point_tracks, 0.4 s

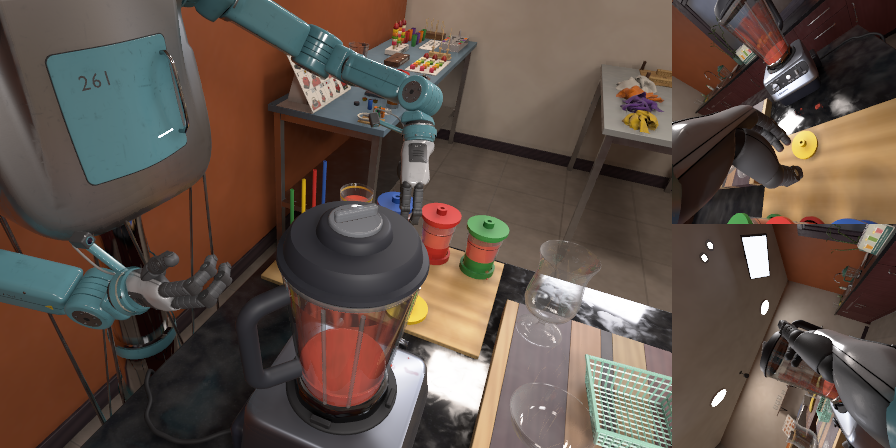R -149 26 580, 79 -61 7, 42 46 -79, 0, tips 65 95 80, 23 80 105, 5 84 111. L 136 -24 904, -6 83 56, 0 -56 83, 36, tips 15 -21 124, 21 -72 126, 4 -72 125. Base. Camera 651, 5 -83 -56
0: (139.0, 302.6, 0.572)
1: (215.2, 239.5, 0.587)
2: (218.7, 247.3, 0.572)
3: (0.065, 0.095, 0.080)
4: (0.023, 0.080, 0.105)
5: (0.005, 0.084, 0.111)
10: (413.3, 155.0, 0.836)
11: (402.3, 203.0, 0.927)
12: (405.9, 218.5, 0.881)
13: (0.015, -0.021, 0.124)
14: (0.021, -0.072, 0.126)
15: (0.004, -0.072, 0.125)
base: (0.000, 0.000, 0.000)

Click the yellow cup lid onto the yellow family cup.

0: (139.0, 302.7, 0.572)
1: (215.3, 239.7, 0.587)
2: (218.7, 247.5, 0.572)
3: (0.064, 0.096, 0.080)
5: (0.005, 0.085, 0.111)
10: (423.5, 190.0, 0.779)
11: (407.8, 238.0, 0.868)
12: (418.5, 256.1, 0.823)
13: (0.015, -0.022, 0.124)
